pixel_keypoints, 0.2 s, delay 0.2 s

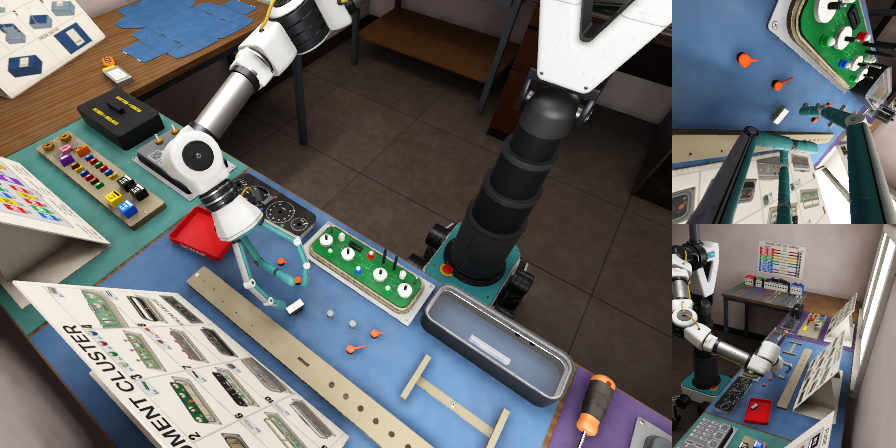R -91 126 716, 48 80 37, 61 0 -79, 62, tips 0 45 164, 29 17 199, -29 17 199. Base. Camera 684, 0 -62 -79

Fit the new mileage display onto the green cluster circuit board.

R426527541449602518462614507t500500501i500500500m500500500 B500500500
